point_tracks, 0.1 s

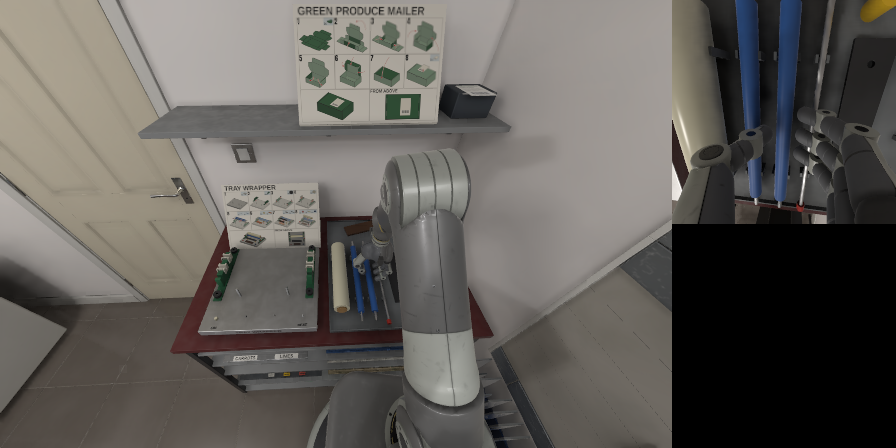R 137 186 899, -9 72 68, 99 3 10, 30, tips 0 -28 176, 30 26 178, 0 26 178, -30 26 178. Base. Camera 816, 0 -72 -69
0: (375.6, 250.3, 0.816)
1: (363.1, 269.3, 0.896)
2: (375.3, 269.5, 0.901)
3: (0.000, -0.028, 0.176)
4: (0.030, 0.026, 0.178)
5: (0.000, 0.026, 0.178)
6: (-0.030, 0.026, 0.178)
base: (0.000, 0.000, 0.000)

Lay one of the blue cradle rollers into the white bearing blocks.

0: (375.3, 252.6, 0.826)
1: (362.9, 271.2, 0.905)
2: (375.1, 271.4, 0.910)
3: (0.000, -0.028, 0.175)
